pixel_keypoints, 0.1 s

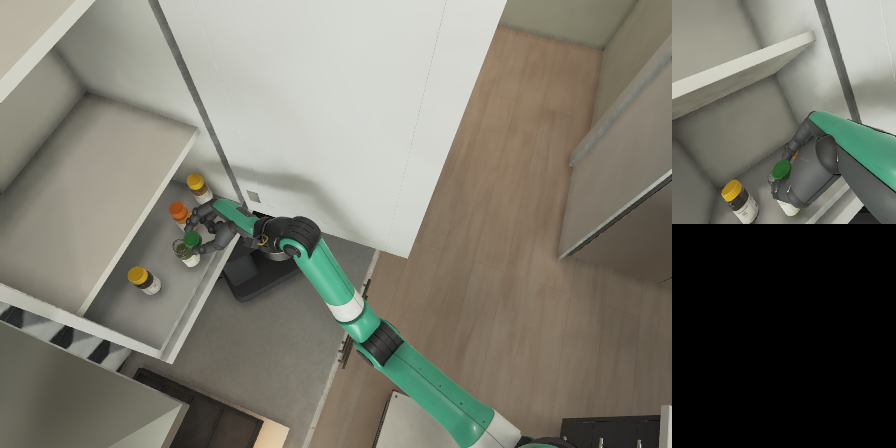R -323 31 976, -81 48 34, -41 -87 27, 19, tips 22 31 153, 23 85 155, 9 56 78. Camera 2420, -1 -43 -90

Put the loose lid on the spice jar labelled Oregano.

R383482497350530502346517496t502518496i503483496m500500500
